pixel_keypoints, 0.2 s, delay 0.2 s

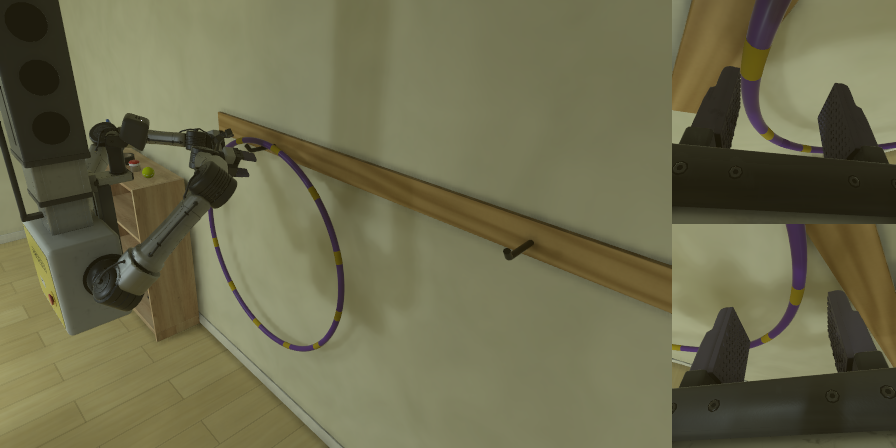R -313 -210 1602, 79 4 61, 47 -68 -56, 62. L -436 -326 1845, 55 -7 83, 13 99 -1, 62. Base. Camera 1989, 4 -90 -43

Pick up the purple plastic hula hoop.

R377403493406413495410383495 L374383515401393510397363501
